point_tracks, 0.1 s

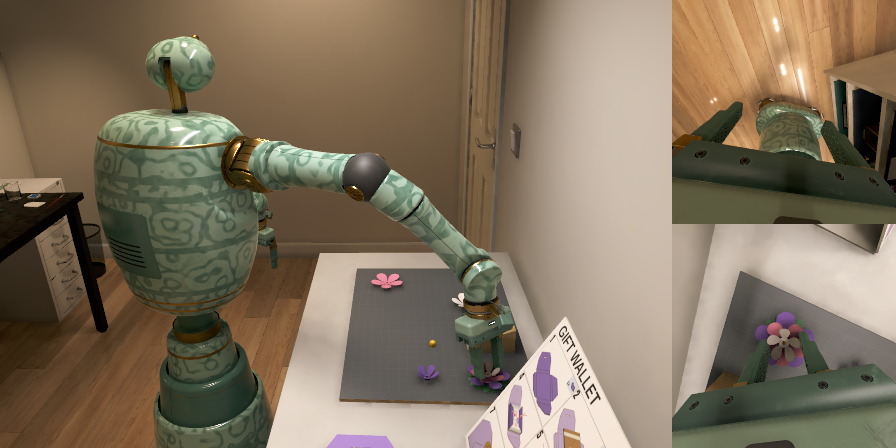R 312 294 1161, 17 96 23, -85 26 -45, 42. L -253 123 1907, 5 92 40, 82 19 -54, 110. Base. Camera 1611, -5 -92 -40
0: (481.3, 312.4, 1.133)
1: (498.4, 360.8, 1.175)
2: (476.3, 372.1, 1.147)
10: (256.0, 226.9, 1.859)
11: (274.5, 263.9, 1.872)
12: (245.6, 255.3, 1.942)
base: (0.000, 0.000, 0.000)

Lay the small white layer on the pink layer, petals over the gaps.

0: (481.0, 312.2, 1.133)
1: (500.0, 359.7, 1.177)
2: (474.0, 372.9, 1.144)
10: (255.9, 226.9, 1.859)
11: (274.5, 263.9, 1.872)
12: (245.6, 255.3, 1.942)
